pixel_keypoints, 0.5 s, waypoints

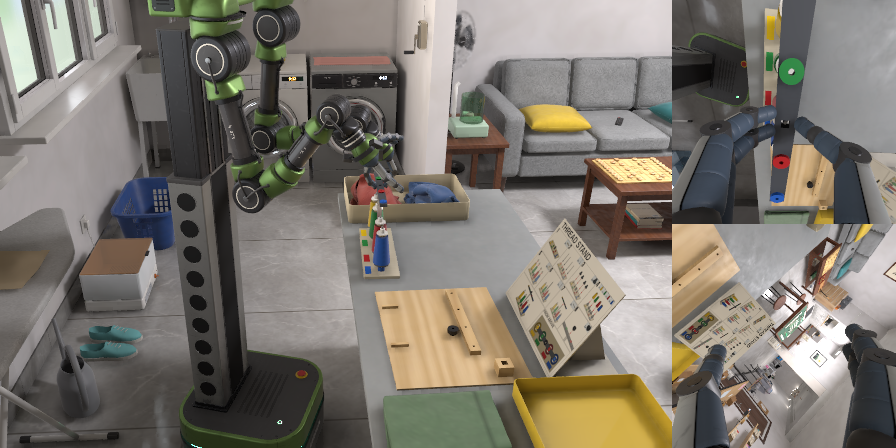R 164 -162 1747, 75 24 61, -2 -92 39, 126, tips 0 -75 146, 12 74 147, -12 74 147. L 146 -136 2192, 2 89 45, 100 -3 0, 19, tips 0 20 145, 12 -16 145, -12 -16 145. Base. Camera 1932, 0 -89 -45

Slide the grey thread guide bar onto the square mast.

R528387500i500500500m500500500 L543394503546444503538444503t500498500i500502499m500503499 B500500500
